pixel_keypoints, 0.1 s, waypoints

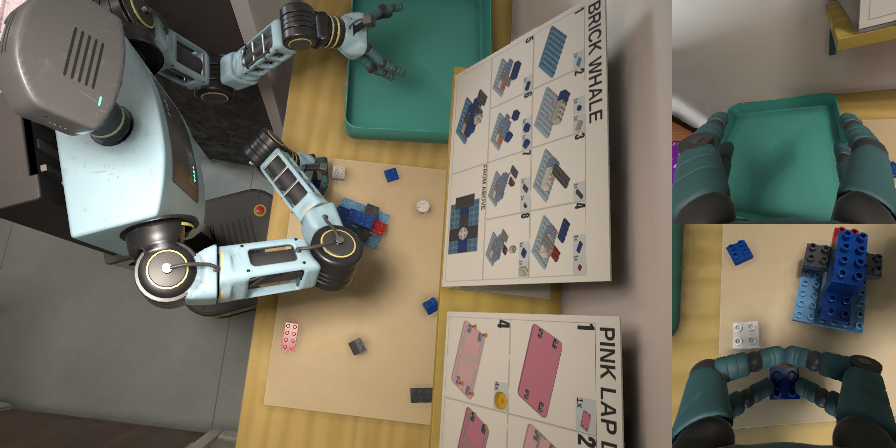R -33 -96 1159, 53 28 80, -18 96 -22, 0, tips 19 -6 108, 19 7 109, -19 18 110, -19 -18 110. L 121 -385 982, 87 -6 49, 4 100 6, 112, tips 19 66 131, 19 -66 131, -19 -66 131, -19 66 131. Base. Camera 1147, -1 -23 -97

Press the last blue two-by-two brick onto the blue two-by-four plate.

R457414500486436500485447500t500501499i500498498m500496497r500504498 L507216500556275500555181500 B500500500
